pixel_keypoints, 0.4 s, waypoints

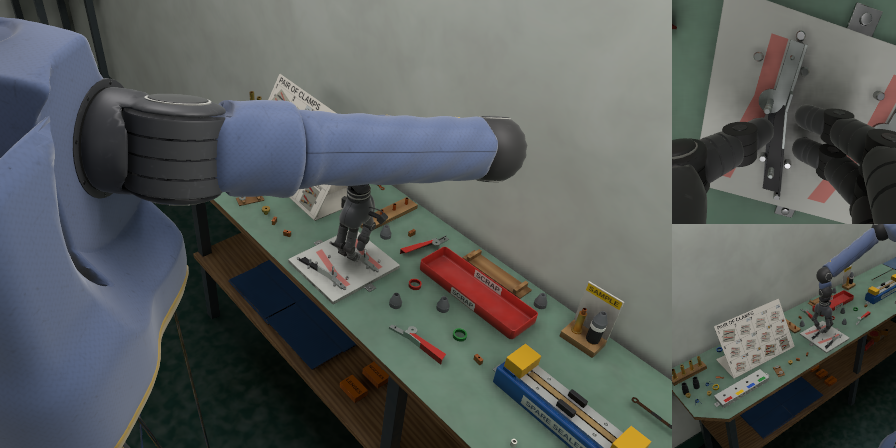R 55 66 1704, -1 76 65, -62 50 -60, 16, tips 0 -20 177, 15 19 178, -15 18 178. Base. Camera 1163, 2 -78 -63

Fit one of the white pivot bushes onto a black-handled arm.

R529472467533520469521531467t500499499i500502500m500502500 B500500500
